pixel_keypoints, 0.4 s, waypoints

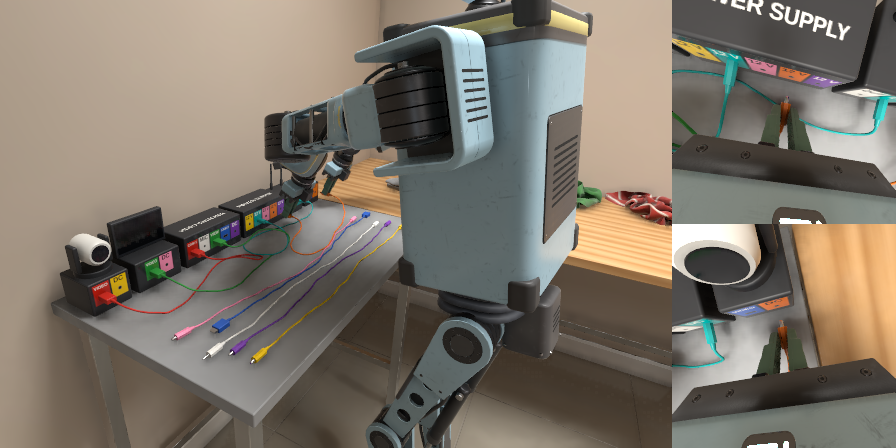R -34 -120 1463, -40 74 54, 51 -31 80, 11. L -151 -36 1262, -39 74 54, 49 -33 81, 11. Base. Camera 1320, 4 -92 -39

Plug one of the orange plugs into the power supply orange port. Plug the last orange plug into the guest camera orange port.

R503409501487451504491448498 L463436501452480497448483504 B500500500
